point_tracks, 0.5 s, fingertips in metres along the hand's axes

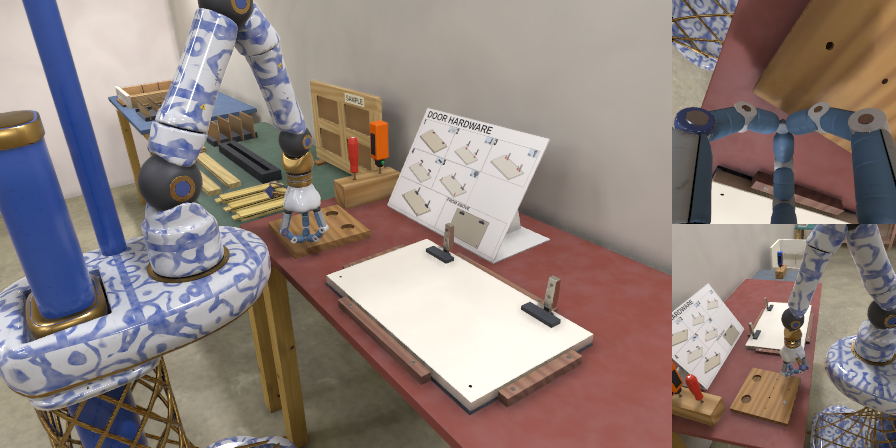R -72 39 1245, 7 90 44, 86 -28 43, 8, tips 0 -14 132, 10 5 132, -10 5 132. Base. Camera 610, -8 -90 -43
0: (300.4, 193.7, 1.193)
1: (300.2, 240.9, 1.239)
2: (310.4, 237.6, 1.251)
3 thumb: (0.000, -0.014, 0.132)
4 index: (0.010, 0.005, 0.132)
5 middle: (-0.010, 0.005, 0.132)
base: (0.000, 0.000, 0.000)

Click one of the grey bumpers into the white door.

0: (323.0, 206.9, 1.098)
1: (322.7, 257.4, 1.144)
2: (332.1, 254.0, 1.155)
3 thumb: (0.000, -0.012, 0.131)
4 index: (0.008, 0.004, 0.130)
5 middle: (-0.008, 0.004, 0.130)
